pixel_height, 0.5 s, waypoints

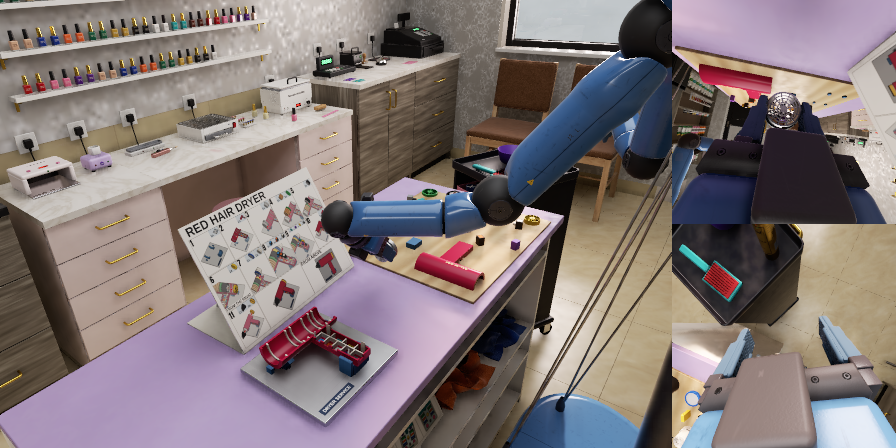R 826 529 1598, 6 87 50, 99 0 -12, 94. L 88 621 1045, 45 70 55, -78 0 63, 45. Base. Camera 730, -2 46 89, 100 4 0

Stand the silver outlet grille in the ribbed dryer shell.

R587136201 L380251109500500500490 B500553500
